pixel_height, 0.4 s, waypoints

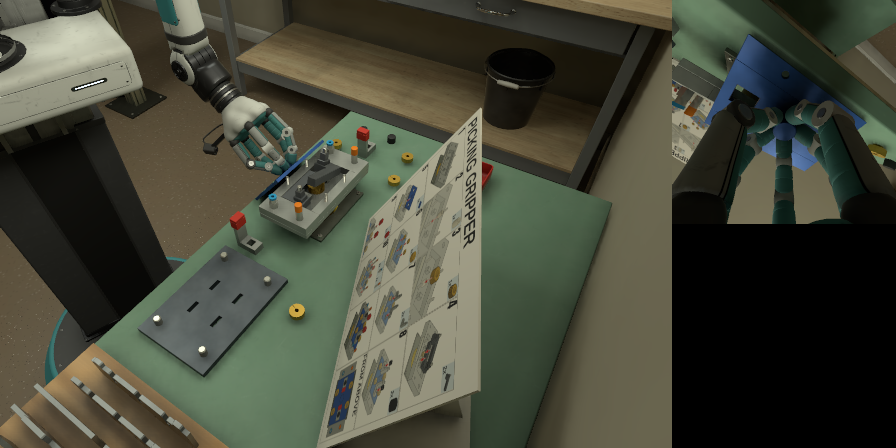R -114 583 708, 64 62 -45, 70 -24 67, 18, tips 0 -16 146, 16 -5 146, 11 14 146, -10 14 146, -15 -5 146. Base. Camera 636, -1 73 68, 100 2 0

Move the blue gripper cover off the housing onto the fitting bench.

R282162055500500500485t500516491i478507486m487483487r514481486l521507486 B500500500
